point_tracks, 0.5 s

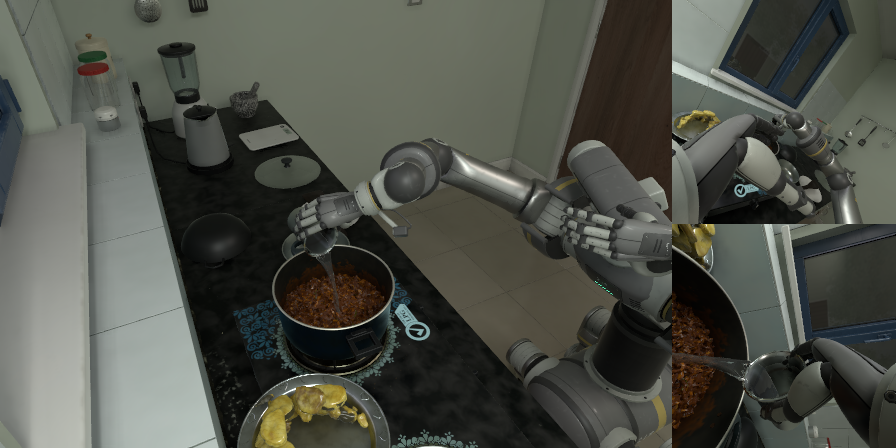R -36 17 920, -47 39 79, -83 11 -54, 58, tips 13 7 105, 17 79 105, 3 77 105, -11 73 102, -23 75 91. L 405 -19 725, -26 -40 88, 97 -9 24, 81, tips 13 10 103, 18 -89 104, 3 -89 105, -11 -90 102, -24 -88 86. Camera 877, -3 -81 -59
0: (346.4, 206.0, 0.825)
1: (333.3, 229.0, 0.941)
2: (299.5, 233.9, 0.898)
3: (0.013, 0.007, 0.105)
4: (0.017, 0.079, 0.105)
5: (0.003, 0.077, 0.105)
6: (-0.011, 0.073, 0.102)
7: (-0.023, 0.075, 0.091)
10: (662.9, 244.3, 0.619)
11: (621.7, 208.1, 0.737)
12: (567.9, 213.5, 0.713)
13: (0.013, 0.010, 0.103)
14: (0.018, -0.089, 0.104)
15: (0.003, -0.089, 0.105)
16: (-0.011, -0.090, 0.102)
17: (-0.024, -0.088, 0.086)

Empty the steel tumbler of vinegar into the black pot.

0: (358.2, 226.2, 0.816)
1: (331.6, 232.2, 0.930)
2: (306.0, 238.5, 0.891)
3: (0.012, 0.030, 0.102)
4: (0.017, 0.072, 0.106)
5: (0.004, 0.067, 0.104)
6: (-0.011, 0.070, 0.102)
10: (663.2, 244.3, 0.619)
11: (621.9, 208.1, 0.737)
12: (568.1, 213.5, 0.713)
